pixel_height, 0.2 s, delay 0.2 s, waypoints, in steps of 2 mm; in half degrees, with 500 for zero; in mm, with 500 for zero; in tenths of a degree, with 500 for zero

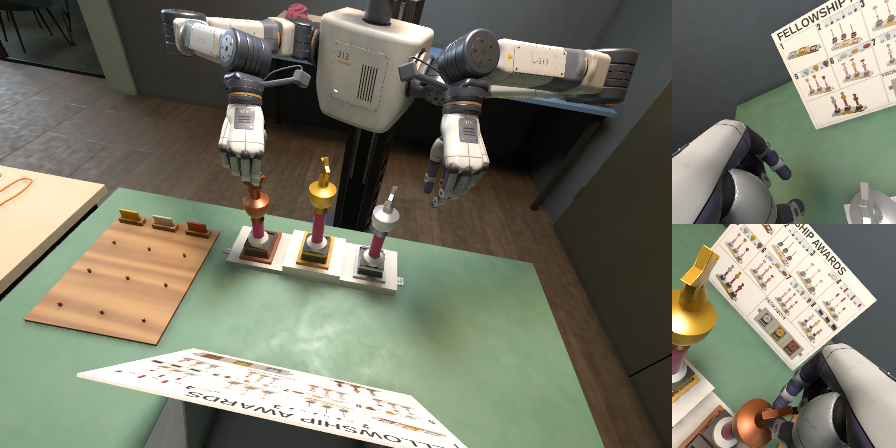R -113 402 526, 0 100 1, 9 1 -100, 0, tips 14 37 123, 17 55 124, 6 43 71, -10 40 63, -21 40 57. L 215 344 454, -8 100 1, -15 -3 99, 11, tips 15 -29 125, 16 -65 125, 7 -43 74, -10 -40 66, -21 -39 60. Base. Camera 1417, 8 69 72, 99 -12 0

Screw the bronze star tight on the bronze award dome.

R254178508499604501500t506532483i506469481m500500495r500500495l500500497 L432193537500500500499t500500500i500500500m500500499r500500500l500500500 B500499500
